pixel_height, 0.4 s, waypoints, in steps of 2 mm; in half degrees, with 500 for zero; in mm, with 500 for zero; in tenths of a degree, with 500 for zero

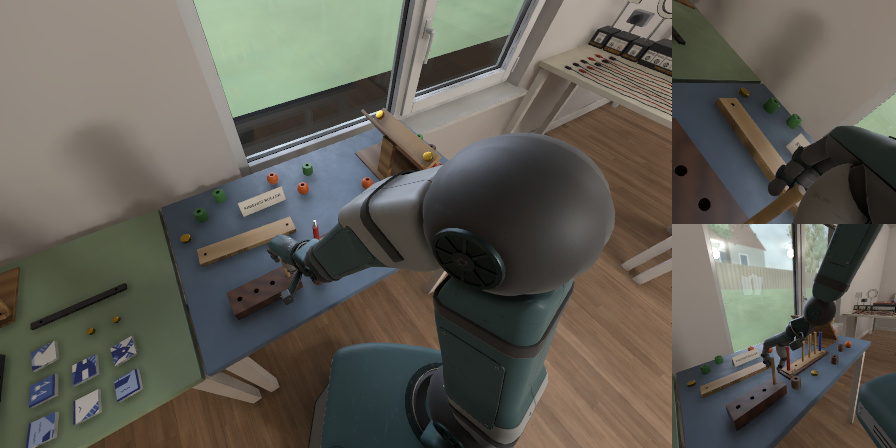R -131 631 334, -12 99 12, -68 -17 72, 26, tips 15 26 124, 24 67 125, 6 67 125. Base. Camera 1530, 0 81 59, 100 0 0

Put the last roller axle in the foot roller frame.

R286267433500500500501t500500500i500500500m500500500 B500500500
